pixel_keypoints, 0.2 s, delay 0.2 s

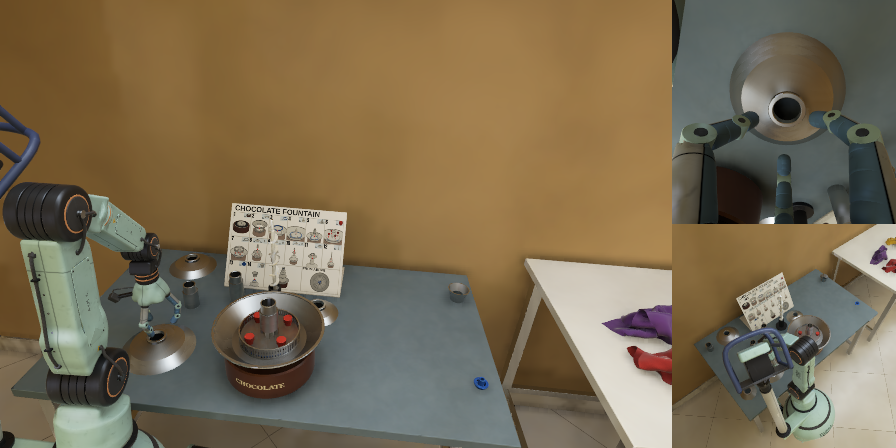R -509 281 1178, -1 89 46, 9 -45 89, 65, tips 0 -40 146, 35 20 147, -35 20 147. Base. Camera 913, 4 -88 -47

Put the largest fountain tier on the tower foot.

R312597502314661507326634500t500500500i500500500m500500500 B500500500
